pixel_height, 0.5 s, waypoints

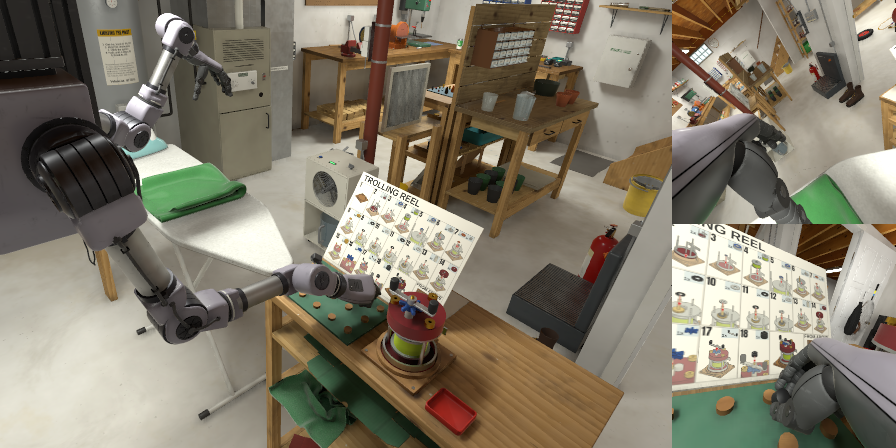R 130 779 941, 21 86 46, 96 -27 8, 15, tips 15 30 124, 22 60 125, 5 61 125, -12 41 57, -27 39 53. L -368 390 1426, 0 100 0, -73 0 -68, 96, tips 15 12 123, 26 -105 124, 5 -106 125, -16 -106 122, -40 -102 103. Base. Camera 805, 4 51 86, 100 -7 0

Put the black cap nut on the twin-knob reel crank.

R366266126499499500485t501514496i500494498m500492497r500502498l500501498 L212094415t500500500 B500500500
